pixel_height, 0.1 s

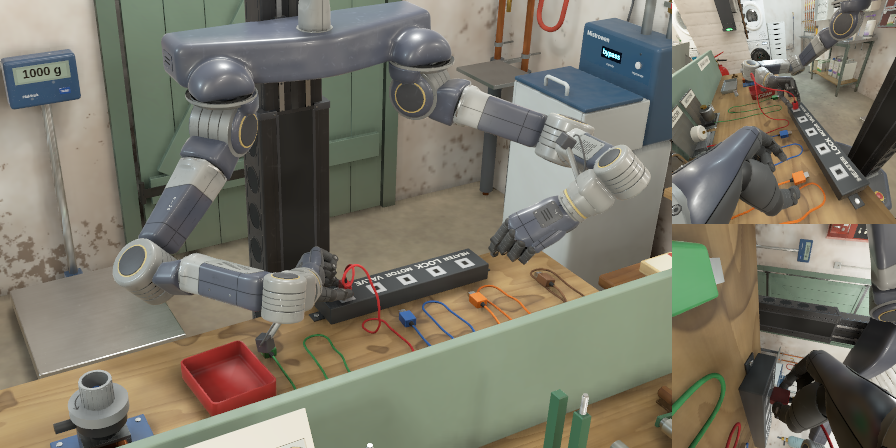R 9 844 1324, 73 50 46, -48 -10 87, 7, tips 14 32 124, 15 63 126, 6 46 63, -10 43 56, -22 42 51. L 299 772 1342, -24 86 46, 89 0 45, 24, tips 15 -20 125, 15 -74 125, 6 -43 74, -10 -40 66, -21 -39 60. Base. Camera 900, 0 48 88, 100 0 0

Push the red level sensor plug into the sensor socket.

R341287057494500498493t500499500i499500500m500500500r500500500l501500500 L508247128500500500501t500500500i500500500m500500500r500499500l500500500
